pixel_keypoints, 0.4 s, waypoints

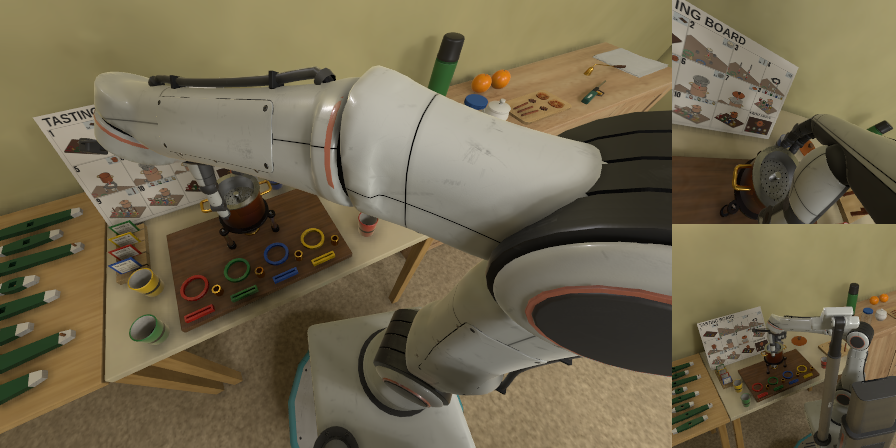R -230 -81 585, -1 57 82, 6 -82 57, 109, tips 21 1 177, 34 131 178, 9 132 178, -14 61 80, -31 60 73. Base. Camera 614, 0 -58 -82

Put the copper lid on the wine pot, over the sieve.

R376378500387483492405412507t500492500i500508500m500507500r500497509l501496509 B500500500
